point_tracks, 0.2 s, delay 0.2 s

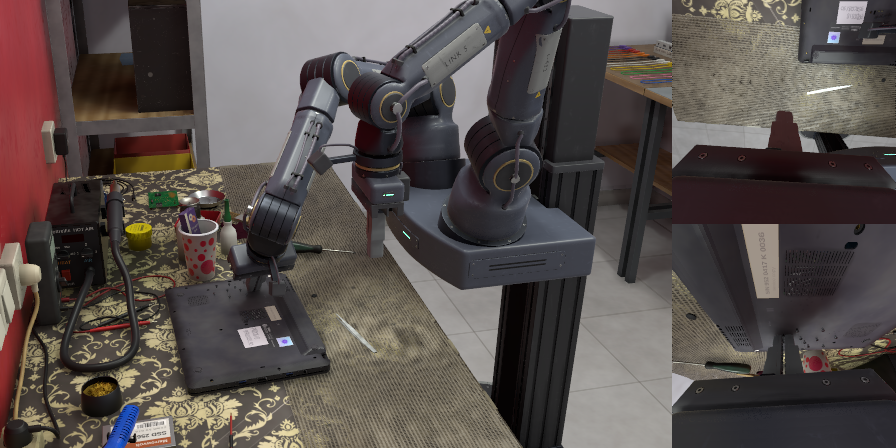R -153 110 1488, -24 53 82, -91 16 -37, 3. L 58 36 1183, 0 92 40, -24 -39 89, 0. Base. Camera 747, 1 -91 -41
0: (263.4, 250.2, 1.390)
1: (258.5, 281.2, 1.492)
2: (246.8, 283.5, 1.484)
10: (376.2, 170.7, 1.135)
11: (372.3, 244.4, 1.192)
12: (376.1, 250.0, 1.174)
base: (0.000, 0.000, 0.000)

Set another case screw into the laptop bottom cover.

0: (263.6, 250.5, 1.390)
1: (262.5, 280.9, 1.495)
2: (243.1, 284.7, 1.481)
10: (376.2, 170.6, 1.135)
11: (372.3, 244.3, 1.192)
12: (376.1, 249.9, 1.174)
